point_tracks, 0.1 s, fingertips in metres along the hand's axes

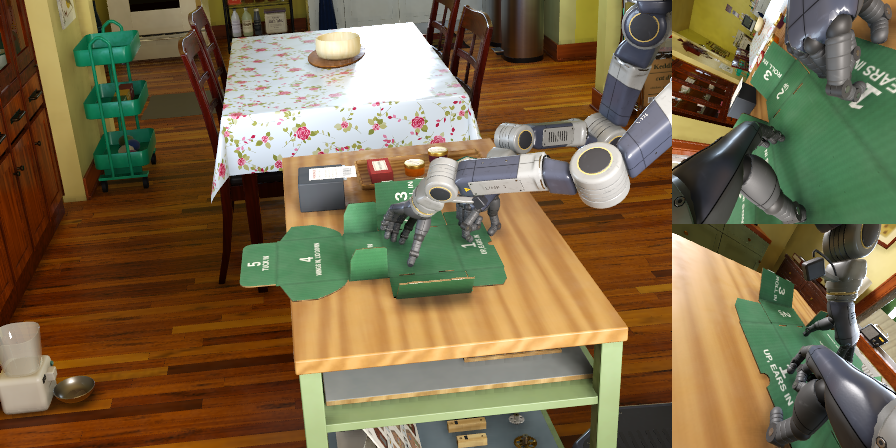R 315 33 2001, -2 95 32, -74 20 -64, 35, tips 17 12 109, 15 81 111, 6 44 74, -10 40 66, -21 39 60. L 149 54 1953, -26 89 37, 18 42 -89, 96, tips 12 9 122, 22 -101 126, 4 -106 125, -12 -107 121, -28 -105 102. Base. Camera 866, -7 -91 -40
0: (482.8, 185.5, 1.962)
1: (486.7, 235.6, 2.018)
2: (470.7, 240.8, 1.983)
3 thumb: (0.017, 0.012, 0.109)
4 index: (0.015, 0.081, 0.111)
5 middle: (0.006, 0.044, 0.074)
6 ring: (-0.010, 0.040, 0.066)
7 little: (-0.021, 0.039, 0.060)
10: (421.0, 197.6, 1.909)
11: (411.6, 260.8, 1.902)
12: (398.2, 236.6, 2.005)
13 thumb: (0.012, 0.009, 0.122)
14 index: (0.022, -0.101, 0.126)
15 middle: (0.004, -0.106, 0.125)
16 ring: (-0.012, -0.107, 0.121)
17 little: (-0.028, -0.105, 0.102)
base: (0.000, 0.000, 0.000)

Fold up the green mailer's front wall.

0: (479.5, 186.0, 1.963)
1: (480.5, 236.9, 2.014)
2: (468.9, 240.5, 1.988)
3 thumb: (0.010, 0.024, 0.105)
4 index: (0.016, 0.080, 0.110)
10: (422.6, 204.6, 1.916)
11: (413.8, 266.3, 1.912)
12: (402.4, 245.8, 2.005)
13 thumb: (0.022, 0.009, 0.123)
14 index: (0.029, -0.093, 0.128)
16 ring: (-0.012, -0.106, 0.122)
